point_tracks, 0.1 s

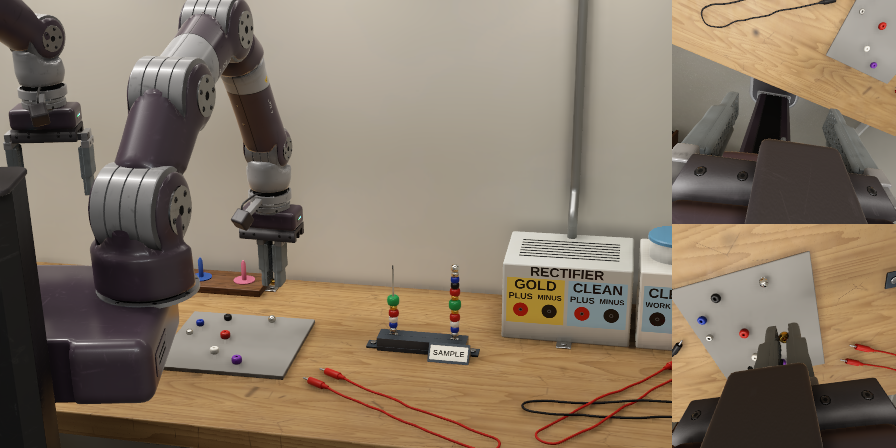R -102 87 1846, 2 94 35, 96 8 -27, 11. L -420 -57 1669, 3 94 34, 100 -2 -2, 94. Base. Camera 823, -3 -94 -34
0: (269.6, 207.6, 1.804)
1: (263.9, 275.2, 1.850)
2: (281.7, 276.9, 1.842)
10: (43.7, 106.5, 1.628)
11: (91.3, 184.0, 1.668)
12: (15.3, 185.9, 1.670)
base: (0.000, 0.000, 0.000)

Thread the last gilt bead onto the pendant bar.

0: (296.0, 195.2, 1.785)
1: (291.4, 263.7, 1.832)
2: (307.3, 265.8, 1.822)
10: (43.6, 106.5, 1.628)
11: (91.3, 184.0, 1.667)
12: (15.2, 185.9, 1.670)
